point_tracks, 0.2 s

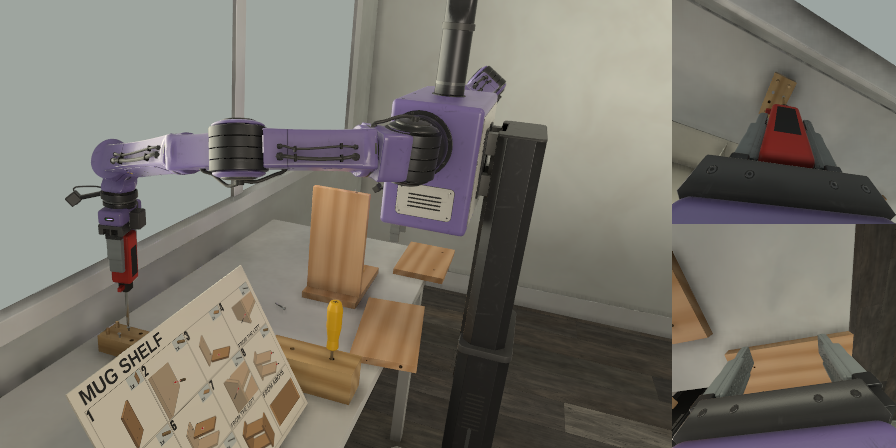R 198 28 1765, -7 94 34, 33 -30 90, 90. L -440 76 1145, -8 94 34, 8 -34 94, 46. Base. Camera 1458, 7 -94 -34
0: (401.2, 196.0, 1.724)
1: (392.9, 237.4, 1.715)
2: (400.8, 226.6, 1.815)
10: (119.1, 204.6, 1.104)
11: (129.4, 253.3, 1.176)
12: (115.2, 266.0, 1.114)
base: (0.000, 0.000, 0.000)

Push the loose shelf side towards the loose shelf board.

0: (401.3, 196.0, 1.724)
1: (393.0, 237.4, 1.715)
2: (400.9, 226.6, 1.815)
10: (119.6, 205.4, 1.104)
11: (128.8, 255.0, 1.172)
12: (116.8, 265.9, 1.119)
